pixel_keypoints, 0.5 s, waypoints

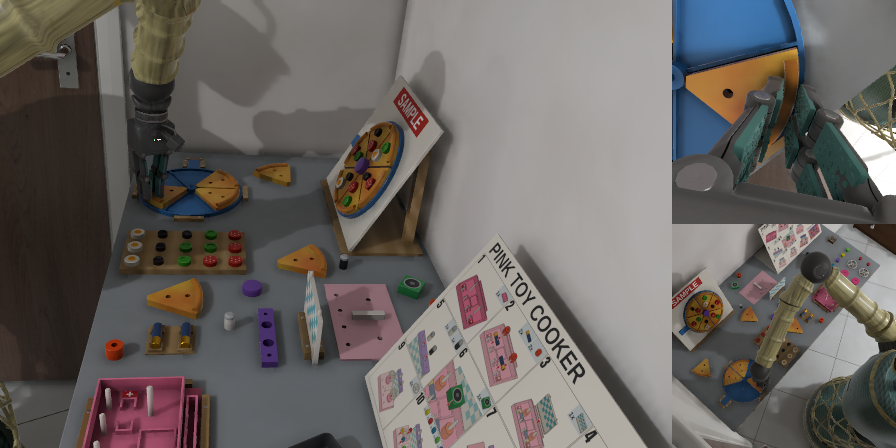R -392 -78 1334, -15 87 47, -77 19 -61, 14. Camera 683, 11 -86 -50

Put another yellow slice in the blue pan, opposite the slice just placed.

R312368499320445499308449503
